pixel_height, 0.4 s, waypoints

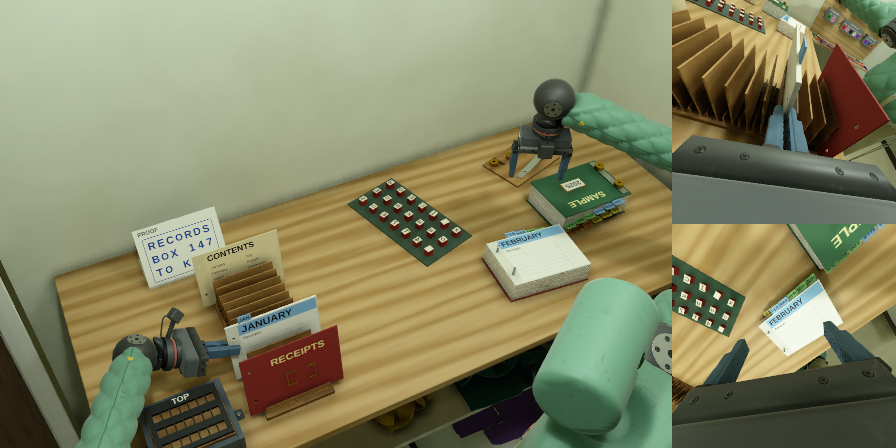R 468 1130 1330, 0 100 0, 100 0 -9, 102. L -226 1286 940, 88 33 34, 42 -21 -88, 5. Base. Camera 1388, 0 70 72, 100 1 0

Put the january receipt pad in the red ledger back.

R535172258 L231341120500500500496 B500500500
